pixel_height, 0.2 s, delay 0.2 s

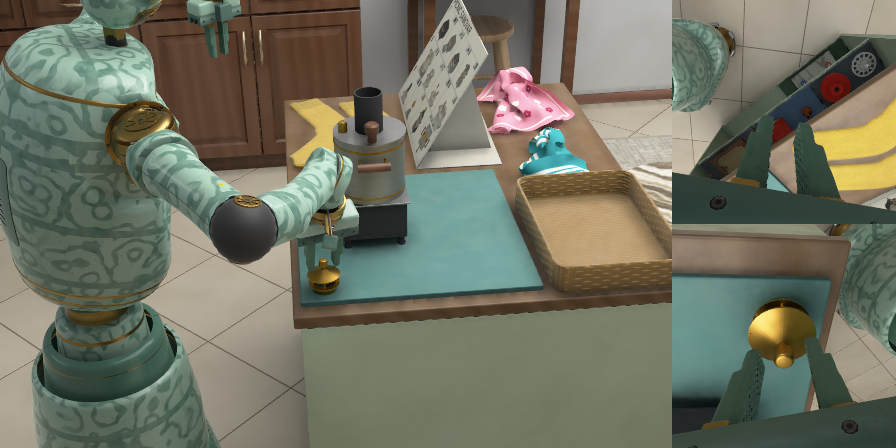R -64 952 1482, -8 97 25, -95 1 -32, 36. L -294 767 2074, -1 100 0, 74 1 68, 19. Base. Camera 1024, -2 51 86, 100 4 0

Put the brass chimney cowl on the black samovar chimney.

R322261068500500500464 L217049257
